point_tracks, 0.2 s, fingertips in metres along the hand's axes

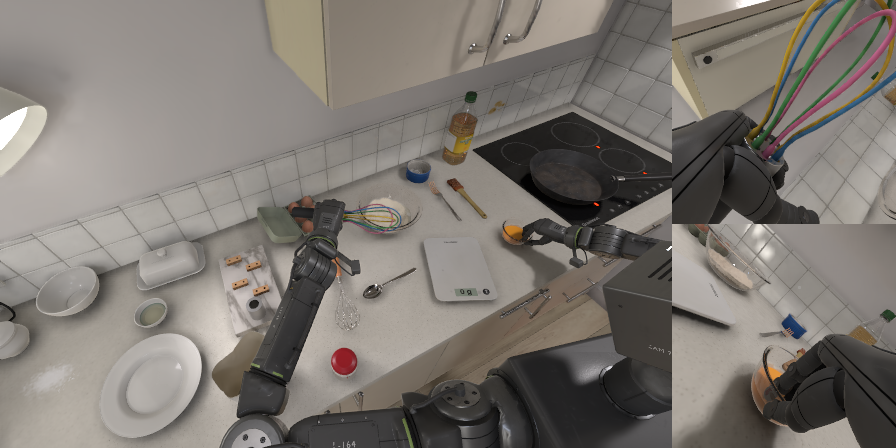R 575 47 994, -23 38 89, -63 -76 16, 0, tips 14 29 105, 20 43 106, 3 40 103, -10 41 102, -22 48 92. L 8 -30 779, 13 -15 98, -15 97 17, 9, tips 13 -2 105, 16 -25 71, 5 -23 66, -7 -20 65, -15 -30 83. Base. Camera 836, -4 -66 -75
0: (557.5, 223.5, 0.887)
1: (526.7, 241.1, 0.992)
2: (521.9, 236.1, 0.996)
3 thumb: (0.014, 0.029, 0.105)
4 index: (0.020, 0.043, 0.106)
5 middle: (0.003, 0.040, 0.103)
6 ring: (-0.010, 0.041, 0.102)
7 little: (-0.022, 0.048, 0.092)
10: (331.0, 217.2, 0.661)
11: (337.5, 216.5, 0.781)
12: (339.4, 204.4, 0.776)
13 thumb: (0.013, -0.002, 0.105)
14 index: (0.016, -0.025, 0.071)
15 middle: (0.005, -0.023, 0.066)
16 ring: (-0.007, -0.020, 0.065)
17 little: (-0.015, -0.030, 0.083)
base: (0.000, 0.000, 0.000)

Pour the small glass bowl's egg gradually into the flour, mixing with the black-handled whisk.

0: (557.8, 223.4, 0.887)
1: (526.9, 241.0, 0.992)
2: (522.1, 235.9, 0.996)
3 thumb: (0.014, 0.054, 0.095)
4 index: (0.016, 0.029, 0.099)
6 ring: (-0.010, 0.039, 0.101)
7 little: (-0.023, 0.046, 0.091)
10: (331.1, 217.2, 0.661)
11: (337.5, 216.4, 0.781)
12: (339.3, 204.6, 0.776)
13 thumb: (0.012, -0.003, 0.105)
14 index: (0.016, -0.025, 0.069)
15 middle: (0.006, -0.024, 0.064)
16 ring: (-0.007, -0.019, 0.062)
17 little: (-0.014, -0.029, 0.083)
